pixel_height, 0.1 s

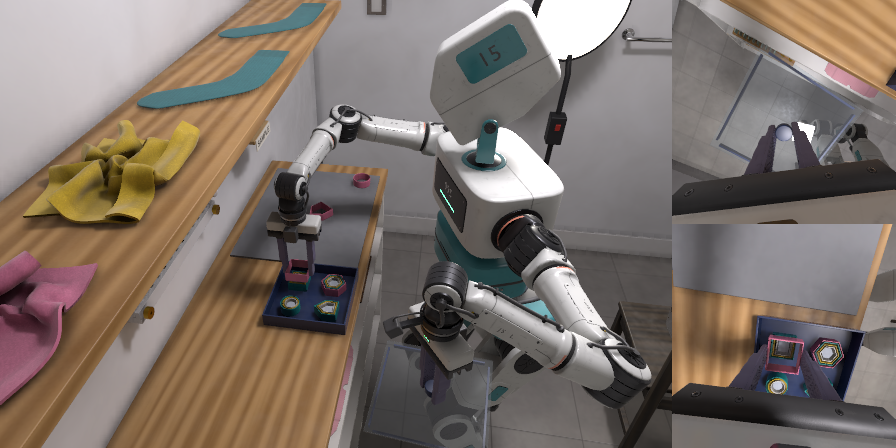R -128 918 1027, 0 100 0, 98 0 -19, 58. L 152 817 576, 1 100 0, -41 0 91, 29. Base. Camera 985, -2 60 80, 100 3 0

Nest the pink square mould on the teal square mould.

R298269061500500500496 L432387169500500500490
